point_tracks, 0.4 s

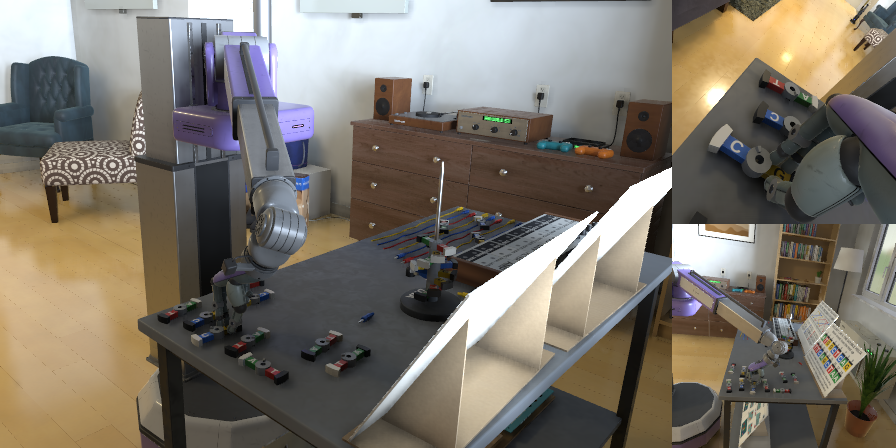R -196 179 1074, -10 97 23, -69 -24 68, 8, tips 15 34 122, 23 57 122, 6 57 122, -8 28 67, -17 30 59. Base. Camera 525, 3 -95 -31
0: (230.0, 259.3, 1.045)
1: (230.4, 325.8, 1.064)
2: (221.5, 320.3, 1.083)
3: (0.015, 0.034, 0.122)
4: (0.023, 0.057, 0.122)
5: (0.006, 0.057, 0.122)
6: (-0.008, 0.028, 0.067)
7: (-0.017, 0.030, 0.059)
base: (0.000, 0.000, 0.000)

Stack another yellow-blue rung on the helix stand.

0: (236.4, 238.9, 1.038)
1: (236.2, 305.5, 1.060)
2: (229.0, 302.0, 1.072)
3: (0.017, 0.051, 0.115)
4: (0.022, 0.049, 0.120)
5: (0.006, 0.050, 0.119)
6: (-0.008, 0.028, 0.064)
7: (-0.016, 0.031, 0.058)
